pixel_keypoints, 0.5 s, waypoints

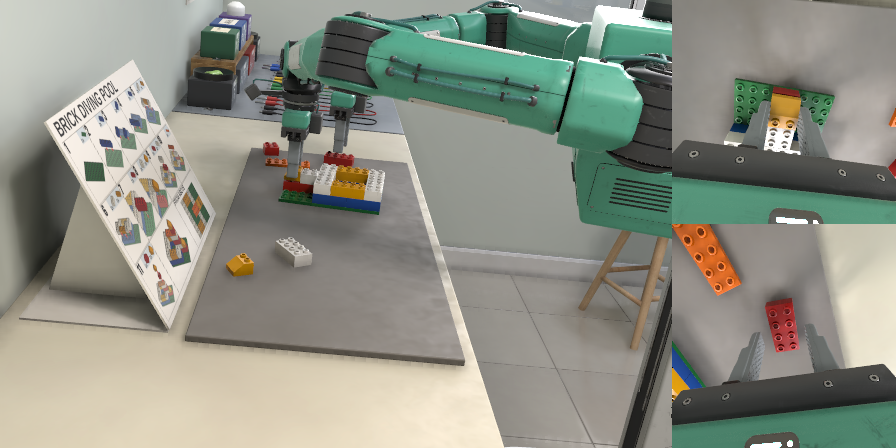R 10 -176 1723, -10 92 37, 18 -35 92, 46. L -81 -108 1519, -10 93 36, 10 -35 93, 30. Base. Camera 523, 10 -93 -37

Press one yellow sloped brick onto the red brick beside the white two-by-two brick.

R508318506 L462332501457420492456424511 B500500500
